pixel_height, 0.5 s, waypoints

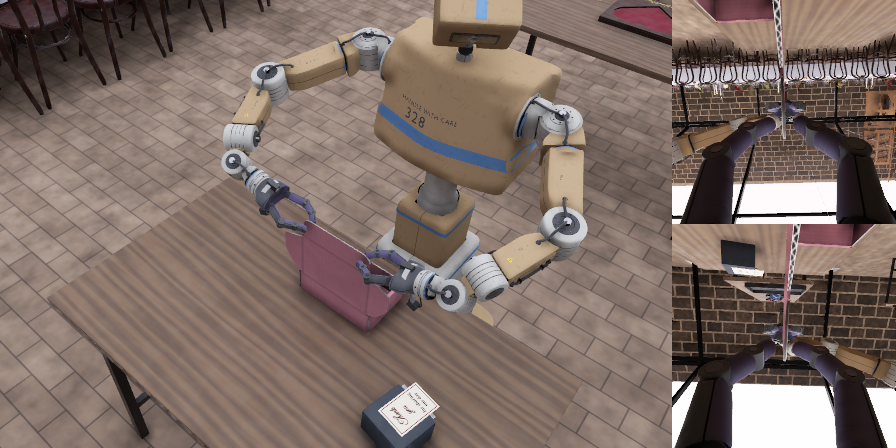R -39 1020 1024, 75 24 -61, 63 0 77, 16, tips 0 -16 146, 0 16 146. L 101 1021 909, -75 24 62, -63 0 -77, 17, tips 0 18 146, 0 -16 146. Base. Camera 1282, 2 71 71, 100 -3 0

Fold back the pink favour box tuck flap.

R307224261500500500484t500510500i500492500 L363259260500500500485t500491500i500508501 B500500500
